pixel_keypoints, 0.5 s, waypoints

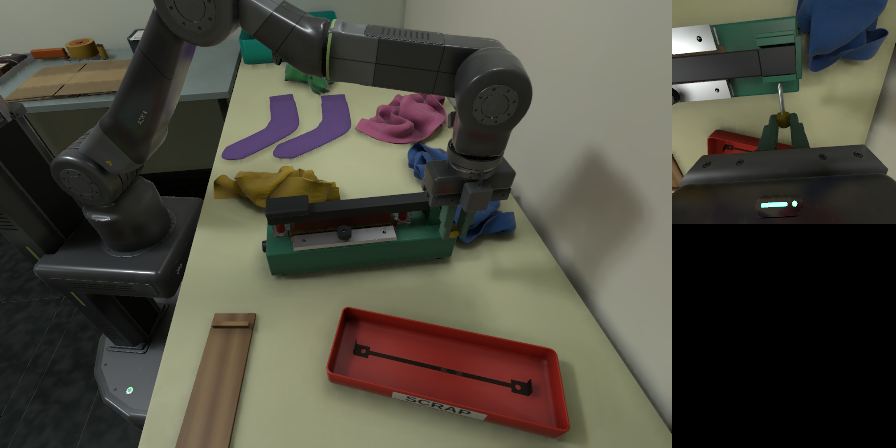R 186 9 567, 4 72 69, 99 -10 5, 16. Base. Camera 529, -4 -71 -71

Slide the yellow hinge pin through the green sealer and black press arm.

R630407513607501512620499511 B500500500
